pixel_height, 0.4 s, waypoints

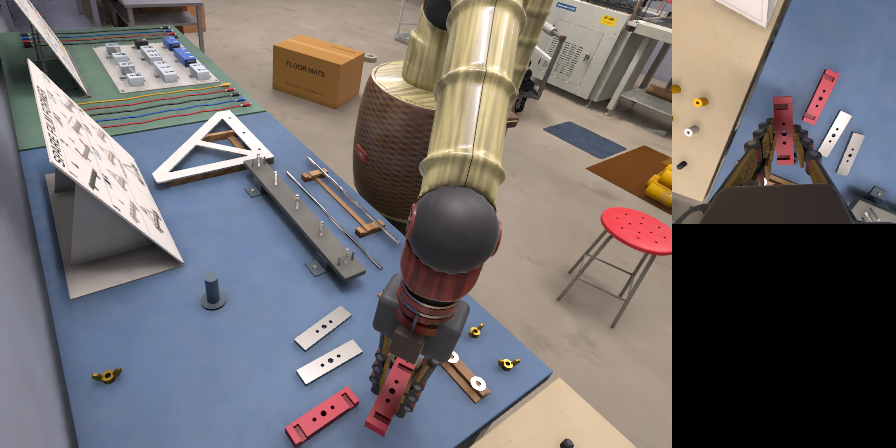R 134 518 304, 0 100 0, -88 0 47, 27. Base. Camera 605, 7 63 78, 99 -11 0

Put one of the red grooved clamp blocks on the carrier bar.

R384333123501419499491 B500500500
